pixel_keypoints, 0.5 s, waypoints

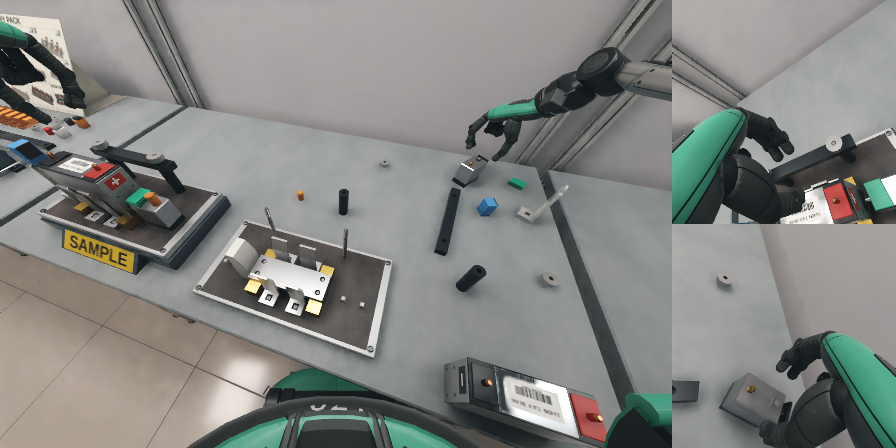R 379 -190 573, 0 62 78, -56 -65 51, 54, tips 15 13 124, 24 81 125, 6 82 125, -10 41 66, -21 39 60. L -436 -183 349, 0 62 79, -17 77 -61, 36, tips 15 -21 124, 24 -72 125, 7 -72 126, -10 -40 66, -22 -39 59. Base. Head 0 45. Camera 437, 0 -62 -79

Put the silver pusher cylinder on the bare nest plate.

R660346579646419573624401562t500499500i500500500m500500500l500500500 L130163501203339496238312505t500500500i500500500m500499500r500500500l501500499
